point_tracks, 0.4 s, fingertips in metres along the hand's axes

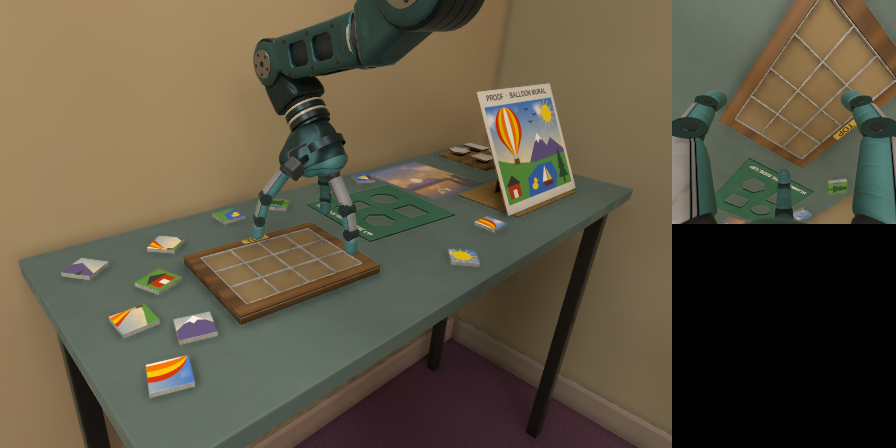R -37 3 724, -5 91 42, -72 -33 61, 145, tips 0 -81 153, 70 40 153, -70 40 153. Base. Camera 376, 4 -91 -42
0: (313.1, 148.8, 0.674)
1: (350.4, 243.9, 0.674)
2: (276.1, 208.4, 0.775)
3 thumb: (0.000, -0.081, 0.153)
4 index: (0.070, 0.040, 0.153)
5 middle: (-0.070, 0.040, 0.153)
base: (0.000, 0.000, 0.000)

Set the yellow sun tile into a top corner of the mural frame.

0: (333.6, 146.5, 0.704)
1: (364.8, 229.9, 0.734)
2: (292.0, 207.3, 0.783)
3 thumb: (0.000, -0.067, 0.153)
4 index: (0.054, 0.031, 0.153)
5 middle: (-0.054, 0.031, 0.153)
